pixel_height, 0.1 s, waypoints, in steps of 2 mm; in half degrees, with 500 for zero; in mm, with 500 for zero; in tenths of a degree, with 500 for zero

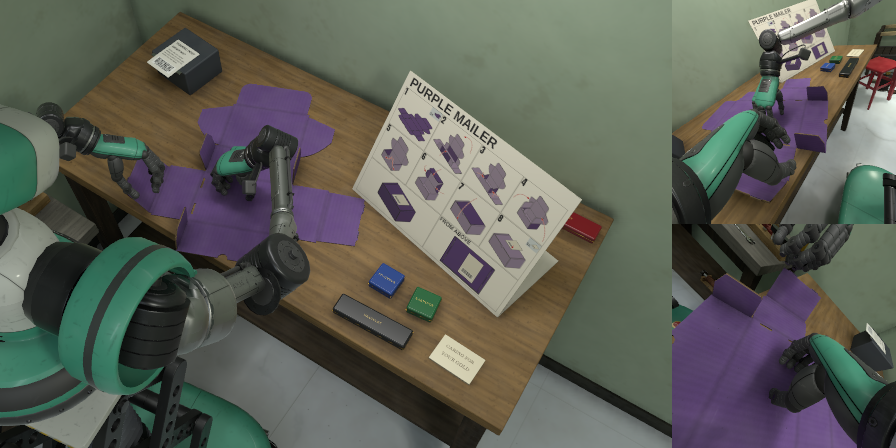R -219 1286 914, 0 100 0, -94 0 34, 42, tips 16 19 124, 21 74 125, 4 76 125, -13 76 122, -28 78 110. L -388 1184 849, 22 91 -34, -92 8 -38, 26, tips 15 -27 124, 21 -68 125, 4 -67 125, -12 -68 122, -28 -70 109. Base. Camera 2103, 0 84 54, 100 0 0

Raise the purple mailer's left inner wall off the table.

R238194405500500500501t497498500i500501500m500499500r500499500l500500500 L150192458509516502503t500500500i500499500m500498500r500499500l500499500 B500501500
